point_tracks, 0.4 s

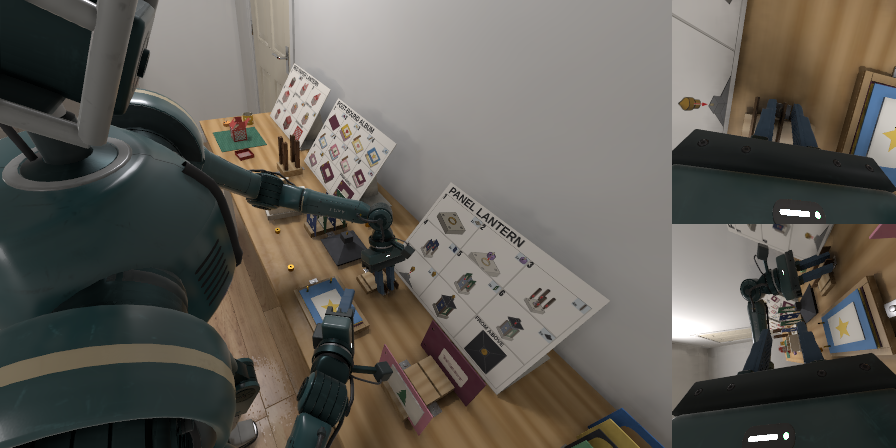R 27 163 641, 23 -46 86, 5 88 46, 36. L 138 175 867, 12 93 34, -89 25 -39, 22. Base. Camera 714, 7 -75 -66
0: (335.1, 349.5, 0.538)
1: (347.9, 291.6, 0.628)
2: (348.7, 312.4, 0.654)
10: (381.6, 246.8, 0.826)
11: (378.3, 288.6, 0.859)
12: (390.7, 283.6, 0.875)
base: (0.000, 0.000, 0.000)

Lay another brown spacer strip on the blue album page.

0: (335.0, 349.5, 0.538)
1: (347.8, 291.5, 0.628)
2: (348.7, 312.4, 0.654)
10: (381.5, 247.1, 0.826)
11: (381.6, 287.6, 0.863)
12: (387.5, 285.2, 0.871)
